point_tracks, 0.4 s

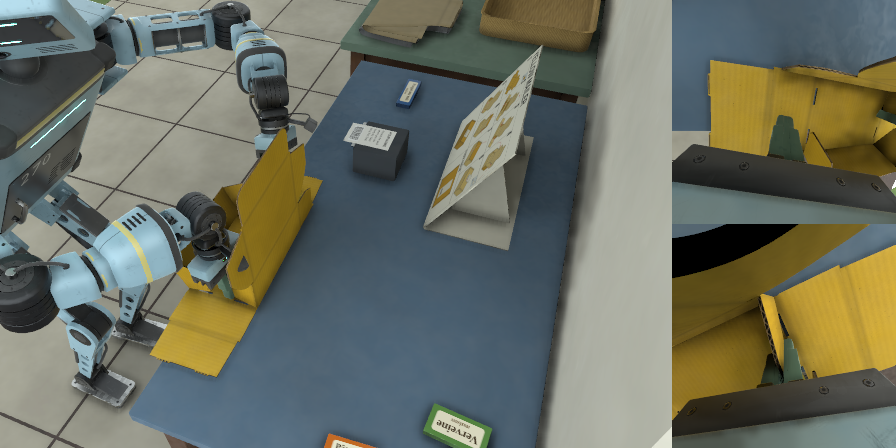R -216 136 1189, 13 73 67, -50 63 -59, 3. L -127 -98 1354, 8 91 40, -40 40 -82, 0. Base. Camera 1755, -1 -68 -73
0: (213.3, 248.7, 1.108)
1: (232.7, 285.8, 1.195)
2: (225.9, 293.6, 1.182)
10: (274.2, 130.3, 1.306)
11: (278.3, 182.1, 1.346)
12: (282.5, 179.2, 1.363)
base: (0.000, 0.000, 0.000)

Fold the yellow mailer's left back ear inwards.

0: (215.5, 253.7, 1.117)
1: (234.3, 290.2, 1.205)
2: (227.4, 298.2, 1.191)
10: (297.8, 144.4, 1.341)
11: (310.8, 195.1, 1.349)
12: (315.8, 193.1, 1.365)
